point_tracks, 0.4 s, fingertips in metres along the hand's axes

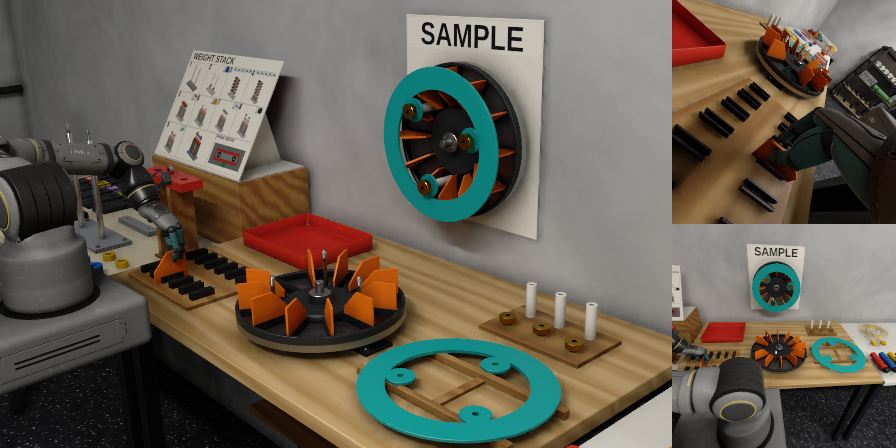R -323 61 1671, 15 91 40, 63 22 -74, 1, tips 13 32 105, 18 44 106, 3 46 105. Base. Camera 1430, -4 -95 -31
0: (161.3, 198.9, 1.624)
1: (172.6, 252.1, 1.679)
2: (177.7, 254.6, 1.663)
3 thumb: (0.013, 0.032, 0.105)
4 index: (0.018, 0.044, 0.106)
5 middle: (0.003, 0.046, 0.105)
base: (0.000, 0.000, 0.000)

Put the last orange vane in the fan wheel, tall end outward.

0: (159.7, 178.7, 1.611)
1: (170.9, 233.2, 1.666)
2: (176.0, 235.4, 1.651)
3 thumb: (0.013, 0.038, 0.103)
4 index: (0.018, 0.040, 0.104)
